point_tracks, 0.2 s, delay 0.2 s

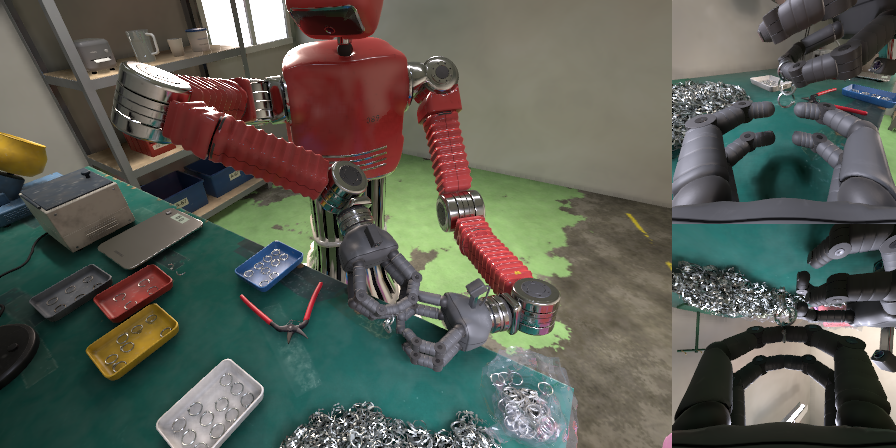R 90 140 500, 34 86 -38, 92 -23 30, 0, tips 19 -4 130, 18 6 130, -18 5 131, -18 -5 131. L 103 179 551, -98 17 -7, -15 -58 80, 18, tips 18 17 131, 18 -17 130, -18 -17 130, -18 17 131. Camera 1207, -6 -81 -58
0: (364.8, 245.1, 0.545)
1: (388.8, 318.2, 0.497)
2: (400.4, 314.0, 0.503)
3: (0.019, -0.004, 0.130)
4: (0.018, 0.006, 0.130)
5: (-0.018, 0.005, 0.131)
6: (-0.018, -0.005, 0.131)
10: (466.5, 317.9, 0.559)
11: (393.6, 322.0, 0.566)
12: (400.7, 341.5, 0.535)
13: (0.018, 0.017, 0.131)
14: (0.018, -0.017, 0.130)
15: (-0.018, -0.017, 0.130)
16: (-0.018, 0.017, 0.131)

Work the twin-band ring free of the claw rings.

0: (364.8, 241.3, 0.540)
1: (389.0, 314.7, 0.492)
2: (400.8, 310.5, 0.498)
3: (0.019, 0.003, 0.125)
4: (0.018, -0.005, 0.123)
5: (-0.018, -0.008, 0.123)
6: (-0.018, 0.008, 0.123)
10: (461.3, 295.2, 0.561)
11: (391.5, 316.5, 0.567)
12: (406.3, 338.3, 0.525)
13: (0.018, 0.023, 0.131)
14: (0.018, -0.023, 0.130)
15: (-0.018, -0.023, 0.130)
16: (-0.018, 0.023, 0.131)
